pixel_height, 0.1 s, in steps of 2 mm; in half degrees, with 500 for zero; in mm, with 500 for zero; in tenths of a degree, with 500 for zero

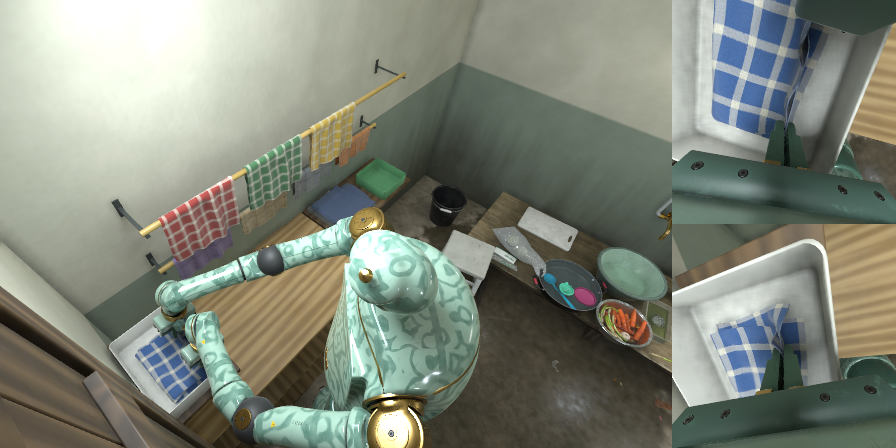R -464 1106 467, -22 97 -10, 65 22 73, 3. L -359 1107 378, -21 97 -9, 65 21 73, 3. Base. Camera 2275, 3 76 65, 100 -4 0

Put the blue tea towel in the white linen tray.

R176332585499500501516 L202361584500500500516 B500500500
